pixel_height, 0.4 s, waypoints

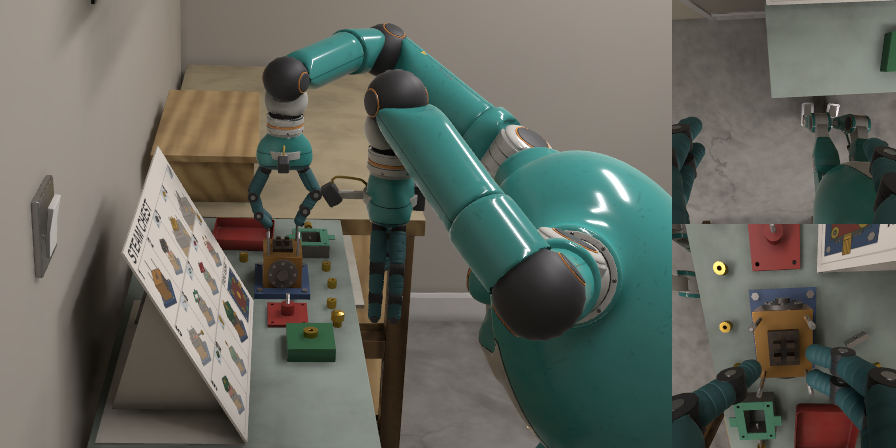R -60 670 1732, 1 100 1, -100 1 -7, 36, tips 0 -27 145, 12 25 146, -12 26 146. L 84 572 1262, 0 100 1, 4 -1 100, 126, tips 0 75 145, 12 -74 147, -12 -74 147. Camera 792, 2 36 93, 100 -4 0

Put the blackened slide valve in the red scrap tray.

R281234089499500501501t500500500i500500500m500500500 L383283220
